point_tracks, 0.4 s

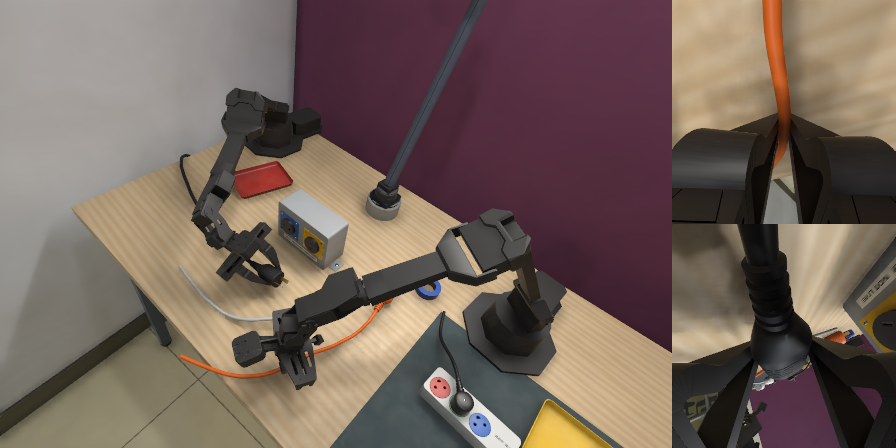R -147 119 882, 64 67 38, 59 -74 32, 38. L -103 292 769, -27 71 66, 36 70 -61, 4. Camera 778, 12 -69 -72
0: (233.1, 241.0, 0.836)
1: (263.3, 284.6, 0.873)
2: (279.4, 264.8, 0.892)
10: (296.0, 337.2, 0.691)
11: (285.9, 373.1, 0.762)
12: (282.5, 361.7, 0.777)

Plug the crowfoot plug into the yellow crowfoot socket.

0: (236.2, 252.4, 0.847)
1: (268.3, 292.8, 0.884)
2: (281.2, 276.2, 0.899)
10: (296.0, 337.1, 0.691)
11: (285.7, 372.0, 0.763)
12: (282.9, 362.8, 0.775)
